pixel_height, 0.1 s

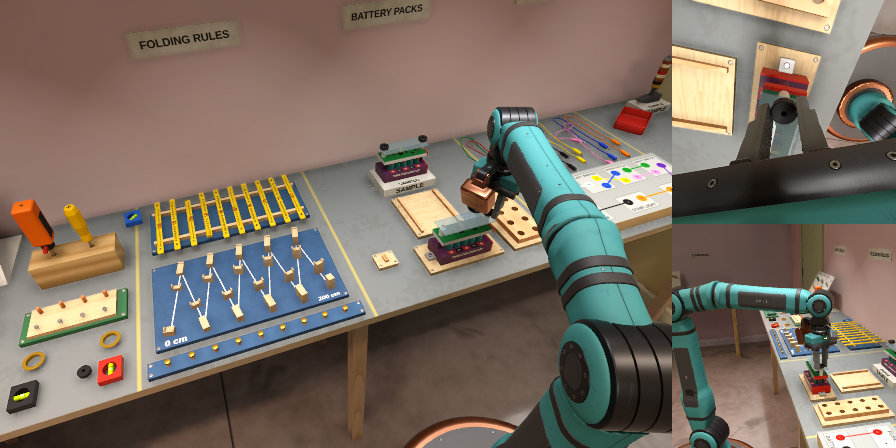R 358 684 802, 0 100 0, 70 0 -71, 25. Camera 809, -1 67 74, 100 2 0

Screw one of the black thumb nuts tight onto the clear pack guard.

R488209125500569500491
